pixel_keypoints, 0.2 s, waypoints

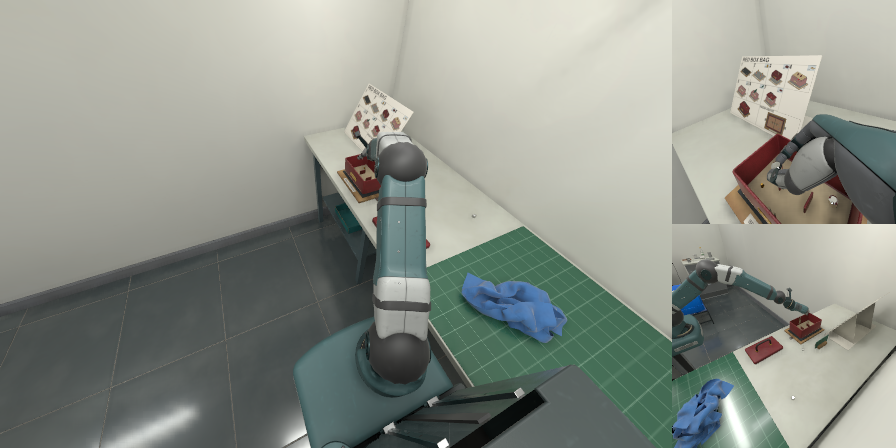R 117 -302 1001, -49 11 86, 73 -49 48, 4, tips 17 33 124, 16 59 125, 7 45 63. Base. Head -23 49. Camera 712, 0 -65 -76

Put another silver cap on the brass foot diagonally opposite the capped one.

R545386520526401522528401515t501510497i502490496m500500500 B500500500
